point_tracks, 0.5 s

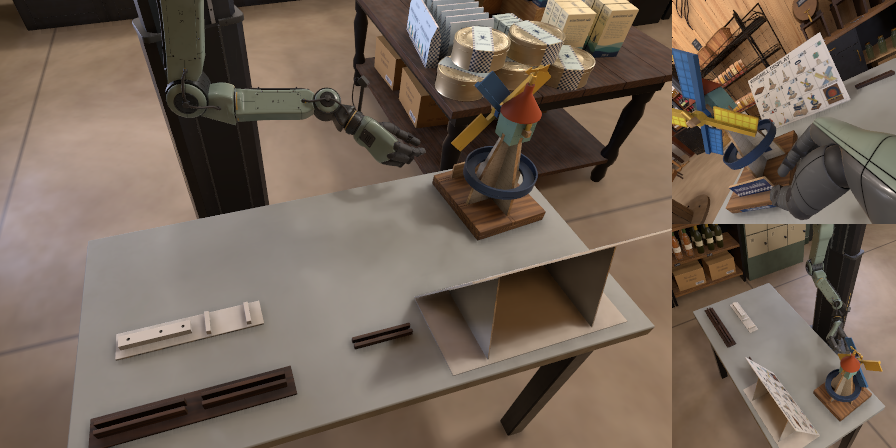R 214 -205 1204, 88 9 47, 23 78 -58, 5, tips 19 39 148, 21 74 150, 8 52 90, -13 49 80. Camera 876, 0 -68 -74
0: (378.0, 137.5, 1.148)
1: (414.3, 142.2, 1.212)
2: (417.5, 148.8, 1.197)
3: (0.019, 0.039, 0.148)
4: (0.021, 0.074, 0.150)
5: (0.008, 0.052, 0.090)
6: (-0.013, 0.049, 0.080)

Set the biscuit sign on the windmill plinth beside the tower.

done
